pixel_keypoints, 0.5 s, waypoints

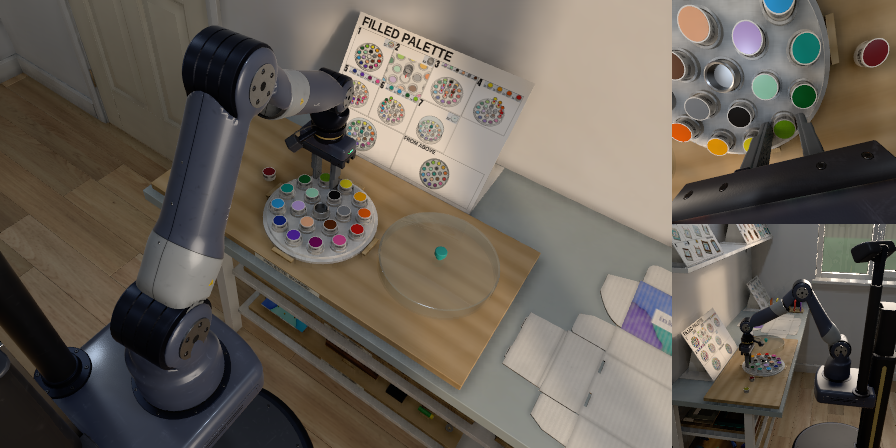R -23 -101 1148, -6 64 76, -81 -48 34, 33. Base. Camera 867, 6 -64 -76

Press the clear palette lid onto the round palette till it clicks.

R495351474503427475481407477 B500500500
